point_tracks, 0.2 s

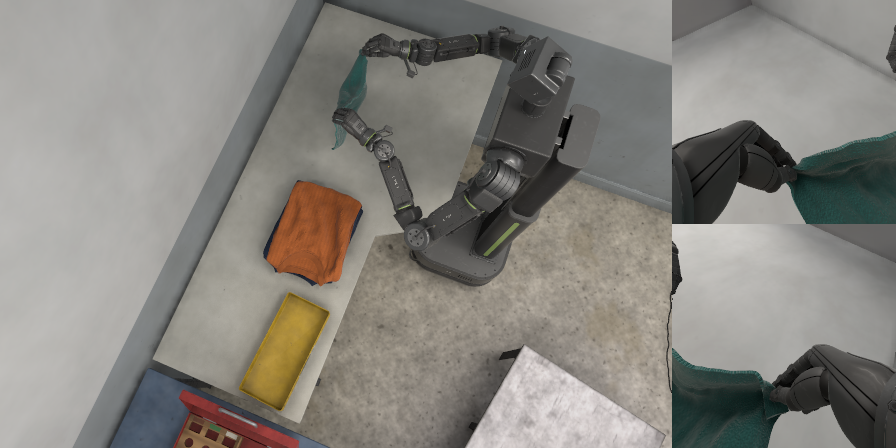R 102 -583 1879, -86 9 50, -50 -27 -82, 0, tips 16 36 105, 20 47 107, 7 45 106, -10 38 102, -23 39 92. L 10 -366 1814, -66 -41 63, 38 54 75, 0, tips 13 -33 104, 18 -42 106, 3 -40 106, -11 -39 102, -23 -40 92. Base. Camera 2825, -3 -28 -96
0: (397.2, 43.3, 1.819)
1: (366.2, 53.6, 1.887)
2: (363.5, 50.5, 1.870)
3: (0.016, 0.036, 0.105)
4: (0.020, 0.047, 0.107)
5: (0.007, 0.045, 0.106)
6: (-0.010, 0.038, 0.102)
7: (-0.023, 0.039, 0.092)
10: (363.3, 122.3, 1.738)
11: (339.1, 113.8, 1.821)
12: (336.8, 109.6, 1.806)
13: (0.013, -0.033, 0.104)
14: (0.018, -0.042, 0.106)
15: (0.003, -0.040, 0.106)
16: (-0.011, -0.039, 0.102)
17: (-0.023, -0.040, 0.092)
base: (0.000, 0.000, 0.000)

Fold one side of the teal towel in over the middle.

0: (397.2, 43.0, 1.818)
1: (366.0, 53.2, 1.885)
2: (363.4, 50.1, 1.868)
3: (0.019, 0.075, 0.078)
4: (0.015, 0.018, 0.092)
5: (0.004, 0.033, 0.099)
10: (363.1, 122.0, 1.737)
11: (338.9, 113.5, 1.820)
12: (336.6, 109.3, 1.805)
13: (0.019, -0.072, 0.078)
14: (0.015, -0.018, 0.091)
15: (0.005, -0.027, 0.098)
